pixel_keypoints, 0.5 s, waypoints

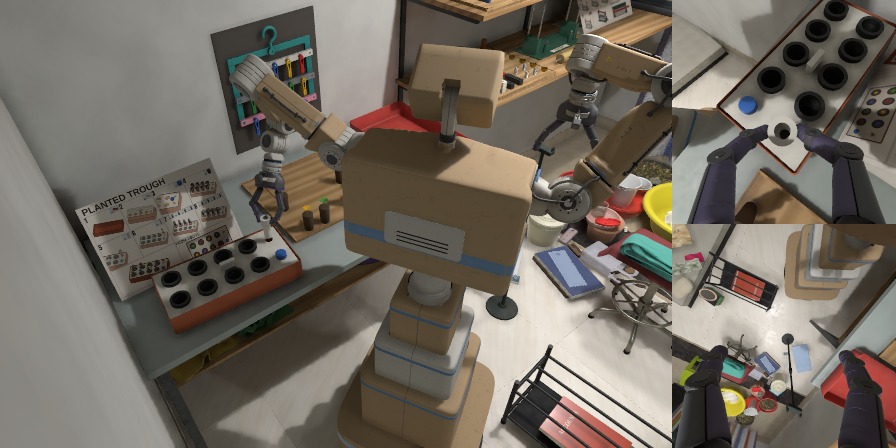R 608 -191 1301, 5 75 66, -90 -26 36, 126, tips 0 -74 146, 0 74 147. L -217 -15 1511, -14 98 14, -95 -18 27, 24, tips 0 19 146, 0 -21 146. Base. Camera 1127, -5 -75 -66

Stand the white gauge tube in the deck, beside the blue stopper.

R739330500757399500698383500 L434435502425491500434494503t500486495i500522492 B500500500
